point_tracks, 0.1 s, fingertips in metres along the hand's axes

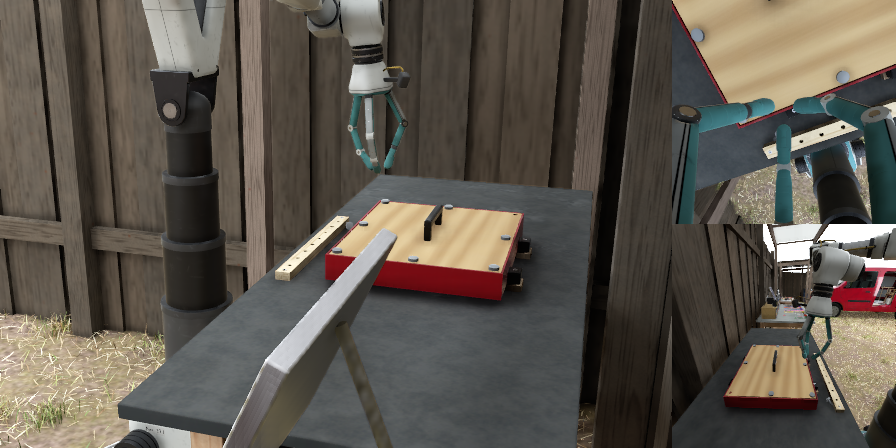R 85 -117 1592, 11 94 31, -94 20 -26, 22, tips 0 -17 200, 15 9 200, -15 9 199. Base. Camera 521, 0 -96 -30
0: (371.7, 104.0, 1.554)
1: (387.5, 162.0, 1.597)
2: (367.7, 165.8, 1.586)
3 thumb: (0.000, -0.017, 0.200)
4 index: (0.015, 0.009, 0.200)
5 middle: (-0.015, 0.009, 0.199)
base: (0.000, 0.000, 0.000)

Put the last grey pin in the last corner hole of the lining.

0: (347.5, 102.2, 1.603)
1: (362.5, 157.3, 1.655)
2: (347.3, 162.7, 1.630)
3 thumb: (0.000, -0.018, 0.199)
4 index: (0.015, 0.008, 0.199)
